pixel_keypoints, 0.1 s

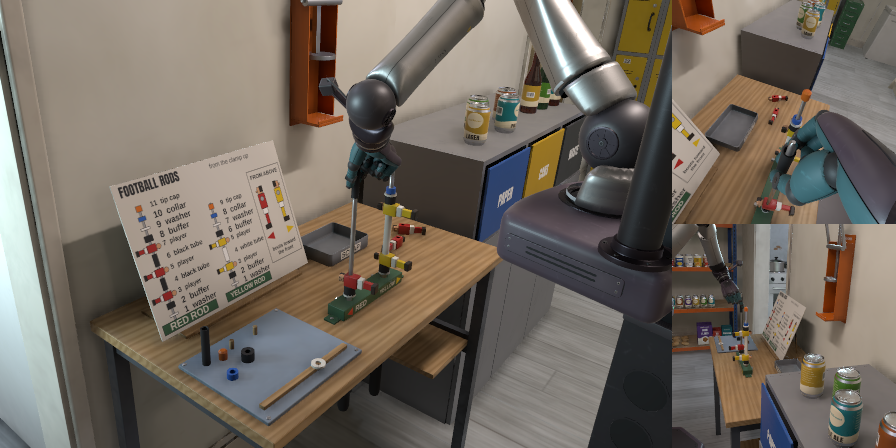R 37 -82 1111, -37 70 61, 62 -30 73, 2, tips 15 34 123, 16 57 125, 6 45 63, -10 43 56, -22 42 51. Base. Camera 652, 4 -91 -41

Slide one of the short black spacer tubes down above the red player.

R542413526514485526519481522t501509498i501491497m500500501r500499500l500500500
